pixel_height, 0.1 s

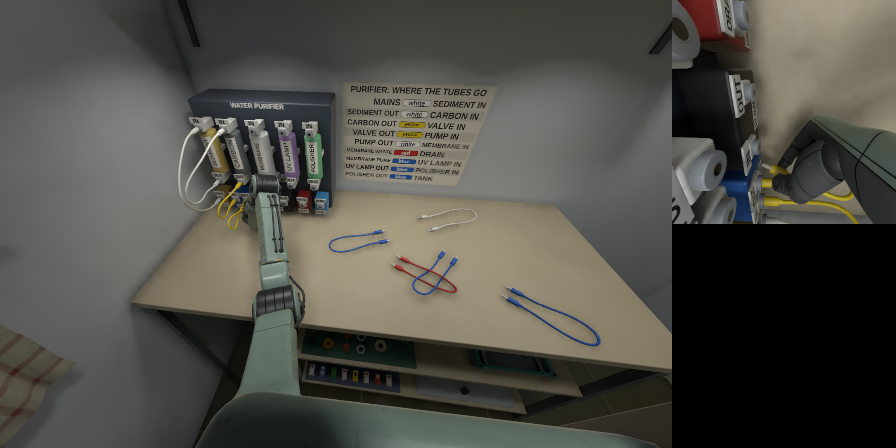R -336 561 694, -71 28 65, 14 96 -25, 0, tips 19 42 149, 22 69 150, 8 54 76, -13 51 67. Base. Head -84 43. Camera 626, 0 68 73, 100 0 0

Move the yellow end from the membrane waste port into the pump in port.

R250209065504494501501t503515496i502486495m500500500r500500500 B500500500
